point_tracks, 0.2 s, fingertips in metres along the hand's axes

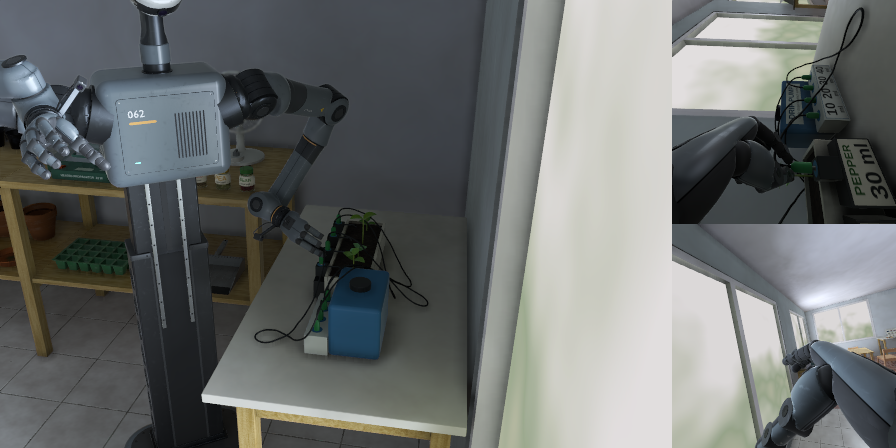R -409 -103 1050, 75 63 -20, -24 -2 -97, 96, tips 17 -13 122, 29 106 123, 6 107 125, -18 107 121. L -42 74 1847, 81 53 26, -22 -13 97, 0, tips 16 -40 124, 25 -61 125, 6 -44 74, -13 -40 66. Base. Camera 997, 1 -90 -43
0: (30.7, 114.4, 1.074)
1: (101.2, 162.9, 1.106)
2: (56.4, 154.2, 0.994)
3 thumb: (0.017, -0.013, 0.122)
4 index: (0.029, 0.106, 0.123)
5 middle: (0.006, 0.107, 0.125)
6 ring: (-0.018, 0.107, 0.121)
10: (284.9, 226.6, 1.816)
11: (319.4, 248.6, 1.857)
12: (320.8, 249.8, 1.837)
13 thumb: (0.016, -0.040, 0.124)
14 index: (0.025, -0.061, 0.125)
15 middle: (0.006, -0.044, 0.074)
16 ring: (-0.013, -0.040, 0.066)
base: (0.000, 0.000, 0.000)

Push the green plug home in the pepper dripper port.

0: (30.6, 114.6, 1.074)
1: (101.2, 163.0, 1.106)
2: (56.3, 154.4, 0.994)
10: (285.0, 228.6, 1.819)
11: (319.5, 250.5, 1.859)
12: (320.9, 251.7, 1.840)
13 thumb: (0.019, -0.062, 0.114)
14 index: (0.023, -0.036, 0.115)
15 middle: (0.006, -0.044, 0.071)
16 ring: (-0.013, -0.040, 0.063)
